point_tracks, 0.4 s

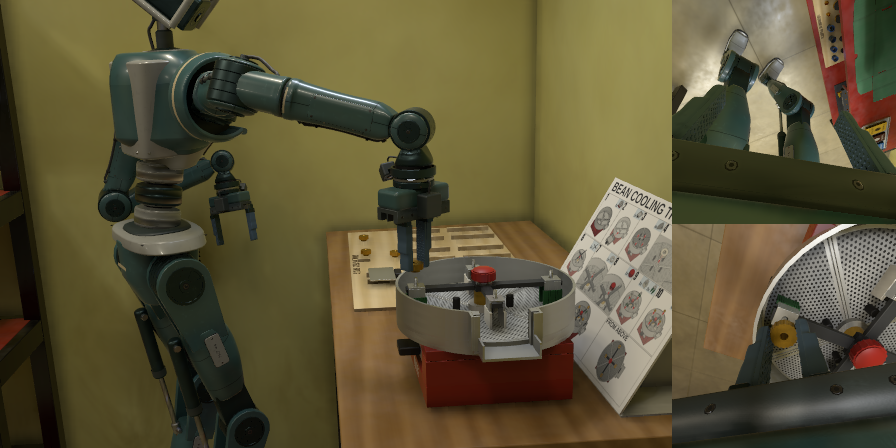R 124 58 1195, 4 97 24, 79 -17 58, 24. L -268 39 2036, 17 98 3, 82 -12 -56, 110. Base. Camera 549, -5 -97 -24
0: (412.7, 185.3, 1.166)
1: (403.4, 262.9, 1.182)
2: (424.1, 257.2, 1.208)
10: (227.5, 193.4, 2.032)
11: (253.8, 234.6, 2.000)
12: (217.8, 240.1, 2.073)
base: (0.000, 0.000, 0.000)

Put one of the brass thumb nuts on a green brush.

0: (413.5, 187.0, 1.168)
1: (406.8, 263.8, 1.186)
2: (422.4, 259.5, 1.206)
10: (227.5, 193.4, 2.032)
11: (253.8, 234.5, 2.000)
12: (217.8, 240.1, 2.073)
